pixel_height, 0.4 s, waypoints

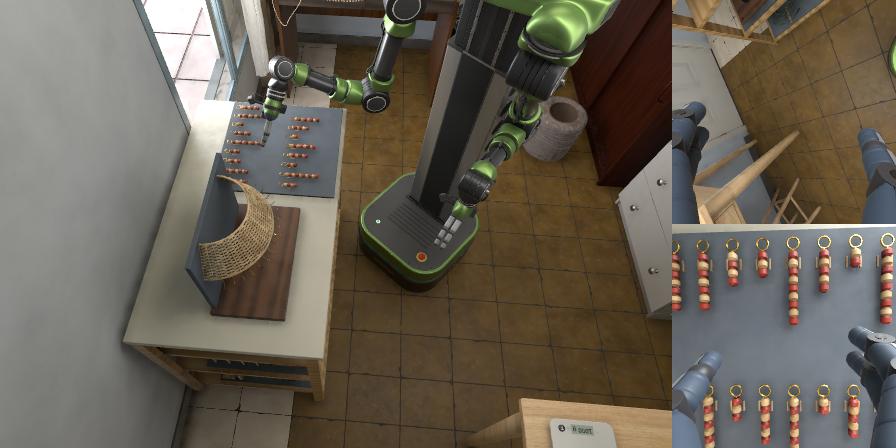R -251 1225 1112, -35 94 0, 1 0 100, 110, tips 0 -65 146, 12 63 147, -12 63 147. L 374 1317 726, -32 85 -42, 51 53 68, 126, tips 0 75 145, 12 -74 147, -12 -74 146. Base. Camera 1340, 0 86 51, 100 0 0

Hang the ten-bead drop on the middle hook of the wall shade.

R273140095499503488468t500518500i500482500m500482500 L447235022 B500500500
